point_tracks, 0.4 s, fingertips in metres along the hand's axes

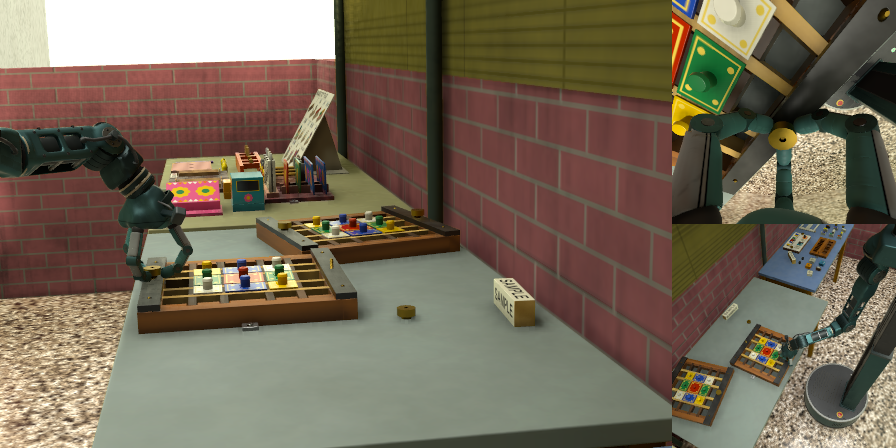R -316 94 1650, 3 98 19, -97 7 -24, 26, tips 0 -22 137, 18 11 137, -18 11 137. Base. Camera 438, -3 -98 -19
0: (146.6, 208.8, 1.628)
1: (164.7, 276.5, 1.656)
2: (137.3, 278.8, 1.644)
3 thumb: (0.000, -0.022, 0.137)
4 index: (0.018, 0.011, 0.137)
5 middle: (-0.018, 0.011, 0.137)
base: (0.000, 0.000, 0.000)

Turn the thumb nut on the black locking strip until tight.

0: (146.5, 208.8, 1.628)
1: (159.4, 276.3, 1.657)
2: (143.2, 278.8, 1.644)
3 thumb: (0.000, -0.012, 0.130)
4 index: (0.004, 0.003, 0.127)
5 middle: (-0.005, 0.002, 0.127)
